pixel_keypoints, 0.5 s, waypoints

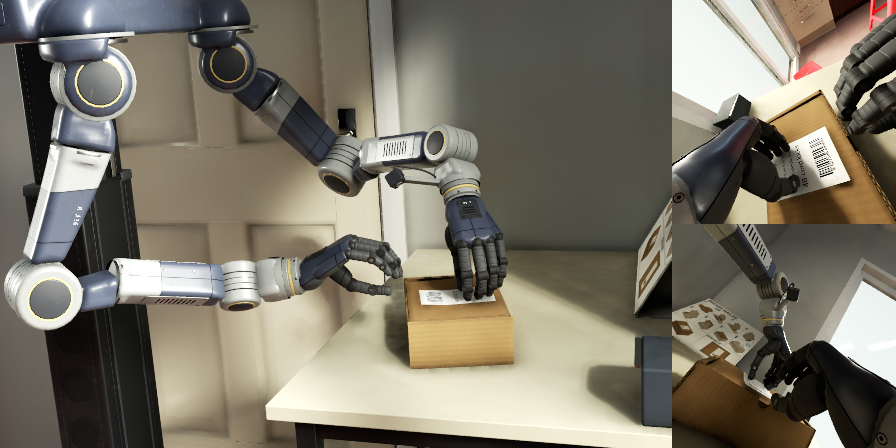R 83 86 1416, 90 44 3, 43 -87 -22, 21, tips 15 29 124, 21 65 125, 4 65 126, -13 65 121, -27 67 109. L 204 99 1410, 8 97 21, -13 -20 97, 36, tips 16 -21 125, 21 -71 125, 4 -72 125, -12 -73 122, -28 -75 109. Base. Camera 498, -7 -97 -21

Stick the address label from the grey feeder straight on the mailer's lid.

R479530501541599501554563500t500500500i500499500m500500500r500500500l500500500 L625497505623600507634616504t496503501i500500500m501501501r500500500l500500500 B500500500
